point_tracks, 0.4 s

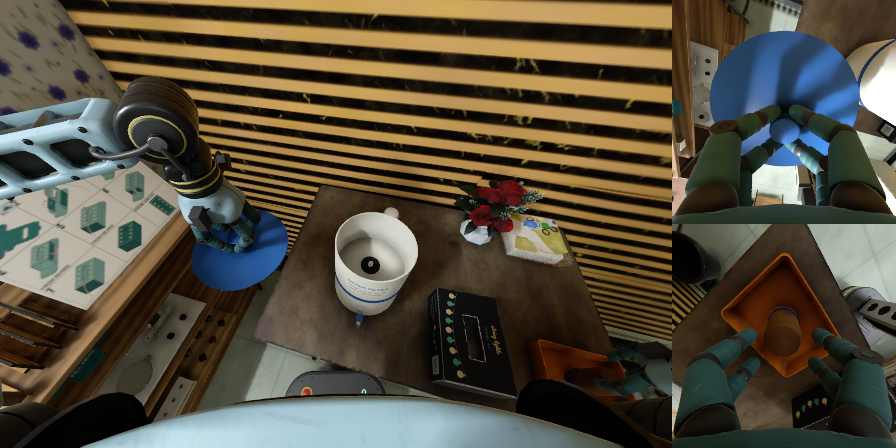R 559 304 440, 0 61 79, -79 49 -37, 56, tips 19 -36 131, 19 37 131, -19 36 132, -19 -36 131. L -182 27 410, 0 61 79, 100 -2 1, 7, tips 19 13 130, 19 -11 130, -19 -7 130, -19 7 130. Base. Camera 642, 0 -61 -79
0: (697.8, 373.2, 0.345)
1: (625.5, 363.7, 0.454)
2: (612.9, 392.6, 0.426)
3: (0.019, -0.036, 0.131)
4: (0.019, 0.037, 0.131)
5: (-0.019, 0.036, 0.132)
6: (-0.019, -0.036, 0.131)
10: (205.3, 190.4, 0.314)
11: (243.1, 237.8, 0.410)
12: (228.0, 238.1, 0.409)
13: (0.019, 0.013, 0.130)
14: (0.019, -0.011, 0.130)
15: (-0.019, -0.007, 0.130)
16: (-0.019, 0.007, 0.130)
base: (0.000, 0.000, 0.000)

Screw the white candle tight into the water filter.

0: (692.6, 321.3, 0.307)
1: (614.8, 324.8, 0.416)
2: (600.5, 353.5, 0.388)
4: (0.019, 0.036, 0.131)
5: (-0.019, 0.036, 0.131)
10: (204.9, 190.4, 0.314)
11: (240.8, 237.9, 0.410)
12: (229.8, 238.1, 0.409)
13: (0.017, 0.000, 0.125)
14: (0.021, 0.011, 0.118)
15: (-0.016, 0.003, 0.125)
16: (-0.016, -0.005, 0.124)
